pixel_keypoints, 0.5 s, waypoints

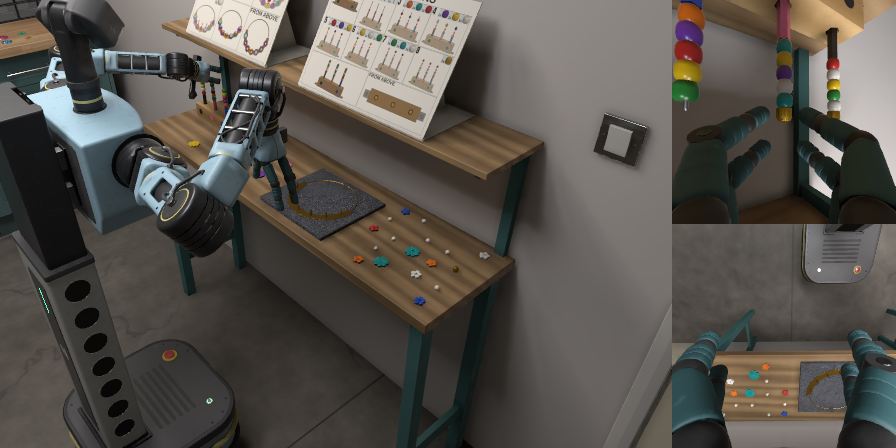R -143 -75 1191, -1 81 58, -67 -44 60, 112, tips 19 -66 131, 19 66 131, -19 66 131, -19 -66 131. L -426 -508 1959, 27 -11 96, -95 -18 24, 25, tips 18 21 131, 19 -21 131, -19 -21 131, -19 21 131. Base. Camera 1706, 1 -81 -58

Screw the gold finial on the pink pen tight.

R428368500451465500413427500m500500500r500500500 L358270500372278500380279501t500492500i500508500m500508500r500492500 B500500500
